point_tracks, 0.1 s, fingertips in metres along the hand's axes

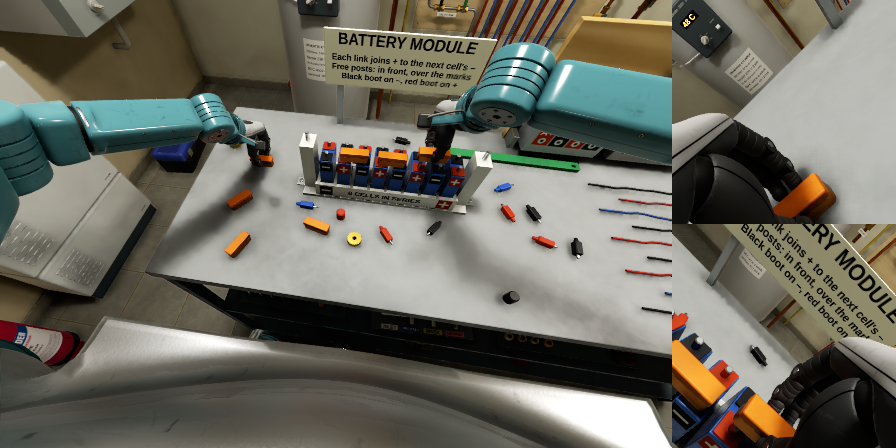R 199 -146 525, 1 52 85, 10 -85 52, 14, tips 16 30 124, 24 60 125, 7 59 125. L -203 -181 708, 0 52 85, -16 84 -51, 22, tips 15 -28 124, 24 -65 125, 6 -67 125. Base. Camera 539, 0 -51 -86
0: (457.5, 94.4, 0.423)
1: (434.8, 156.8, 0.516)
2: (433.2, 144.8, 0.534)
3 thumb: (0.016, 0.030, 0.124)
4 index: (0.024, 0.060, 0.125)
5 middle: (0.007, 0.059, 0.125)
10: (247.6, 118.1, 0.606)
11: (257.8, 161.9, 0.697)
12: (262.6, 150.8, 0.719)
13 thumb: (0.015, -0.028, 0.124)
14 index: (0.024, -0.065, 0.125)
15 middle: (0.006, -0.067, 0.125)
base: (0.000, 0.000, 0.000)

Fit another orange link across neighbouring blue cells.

0: (457.6, 94.0, 0.422)
1: (434.6, 154.0, 0.519)
2: (433.6, 146.9, 0.530)
3 thumb: (0.016, 0.054, 0.115)
4 index: (0.023, 0.052, 0.122)
5 middle: (0.006, 0.046, 0.118)
10: (248.0, 119.6, 0.609)
11: (258.5, 162.1, 0.702)
12: (262.5, 152.8, 0.720)
13 thumb: (0.015, -0.032, 0.124)
14 index: (0.024, -0.060, 0.125)
15 middle: (0.007, -0.063, 0.125)
